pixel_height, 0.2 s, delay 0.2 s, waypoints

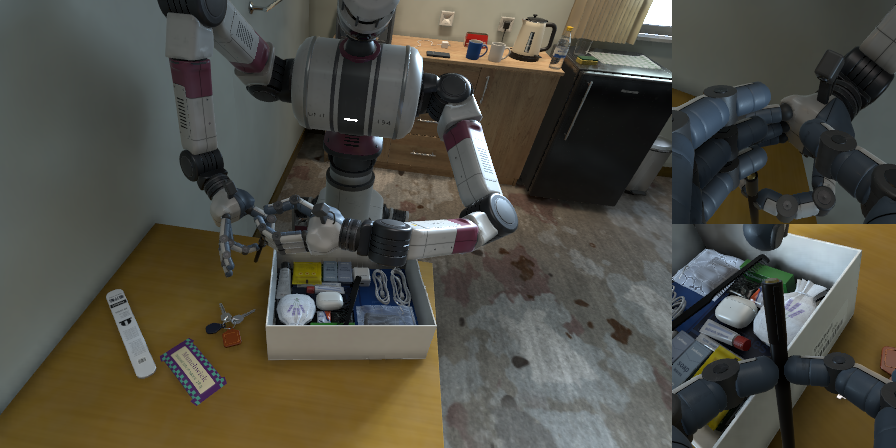R -122 573 625, 62 47 -63, -75 12 -64, 2, tips 0 -12 129, 23 77 145, 0 8 131, -23 78 145. L -98 479 605, -96 4 27, 23 -40 89, 19, tips 0 19 145, 23 -17 146, 0 -18 147, -23 -17 147. Camera 726, 4 62 78, 100 -6 0

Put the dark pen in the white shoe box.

R260247153501501500498t500514491i500501500m500478482r500501500 L283218257500500499499t500501500i500500500m500500500r500500500
